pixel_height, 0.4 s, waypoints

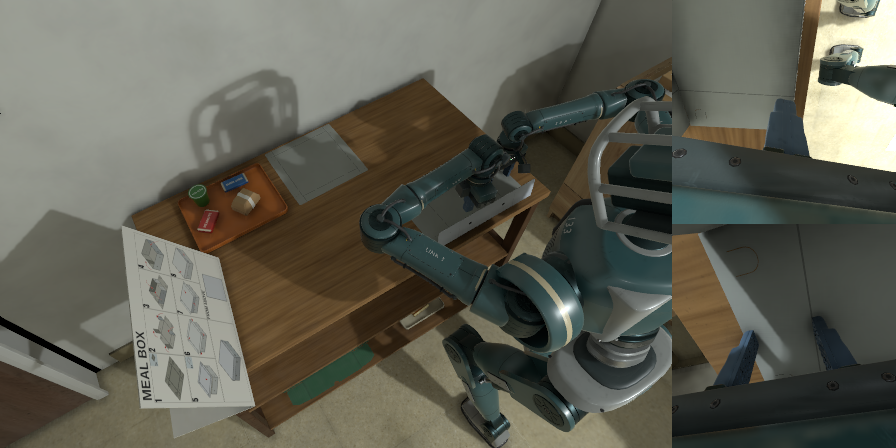R 400 1063 840, -1 100 1, -87 0 -49, 60. L 272 972 675, -1 100 0, 35 0 -94, 0. Base. Camera 1075, -6 83 55, 100 8 0

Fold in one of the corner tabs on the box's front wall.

R496177008500500500500 L458217106500579501500 B500500500
